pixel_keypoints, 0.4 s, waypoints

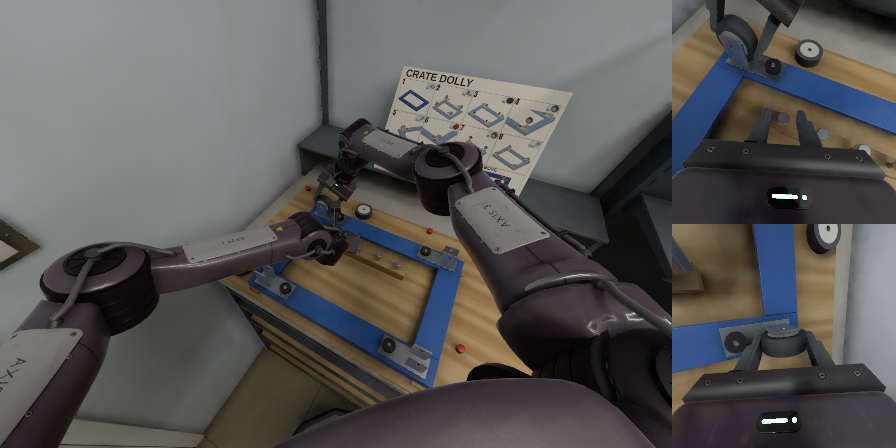R -37 -69 822, -44 57 69, -80 -60 0, 59. L 17 40 736, 14 -3 99, 98 14 -14, 36. Base. Camera 643, 0 -67 -74

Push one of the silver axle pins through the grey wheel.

R504429500496477500479458500 L499525501508520504501518498 B500500500
